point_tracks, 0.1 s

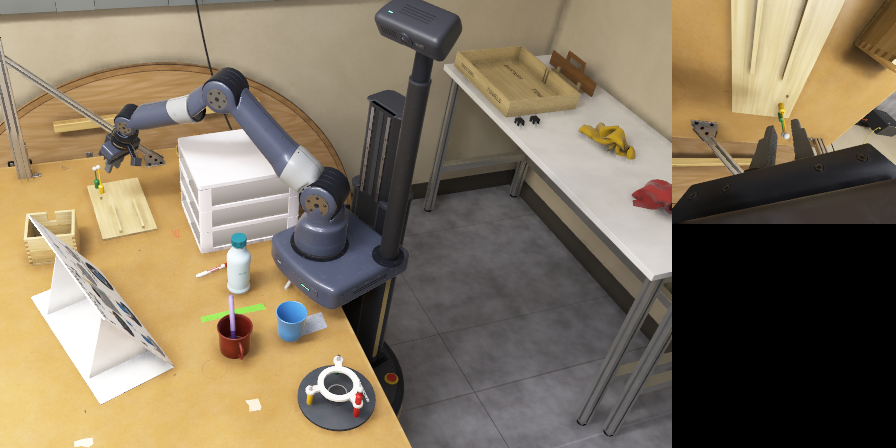R -668 -173 2107, -45 51 73, -54 49 -68, 23. Base. Camera 1407, 9 -77 -63
0: (120.8, 141.1, 2.020)
1: (117.0, 162.0, 2.122)
2: (106.2, 168.2, 2.093)
base: (0.000, 0.000, 0.000)

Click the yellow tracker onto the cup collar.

0: (116.9, 141.9, 2.051)
1: (113.4, 162.3, 2.153)
2: (102.6, 168.3, 2.124)
